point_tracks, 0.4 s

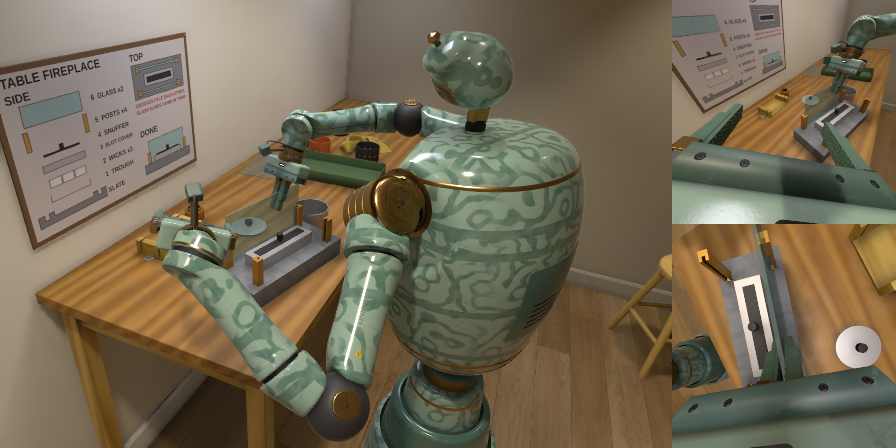R -156 -50 1275, -30 94 17, -79 -34 50, 5. L -260 -1 893, -28 -25 93, 92 21 33, 110. Base. Camera 761, 6 -86 -50
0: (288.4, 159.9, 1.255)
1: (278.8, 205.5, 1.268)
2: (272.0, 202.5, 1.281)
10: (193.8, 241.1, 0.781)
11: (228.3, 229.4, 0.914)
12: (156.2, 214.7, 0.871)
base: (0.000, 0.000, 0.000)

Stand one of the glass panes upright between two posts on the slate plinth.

0: (288.8, 160.8, 1.255)
1: (289.0, 210.7, 1.251)
2: (262.7, 199.0, 1.299)
10: (193.8, 241.0, 0.781)
11: (228.4, 229.3, 0.914)
12: (156.2, 214.6, 0.871)
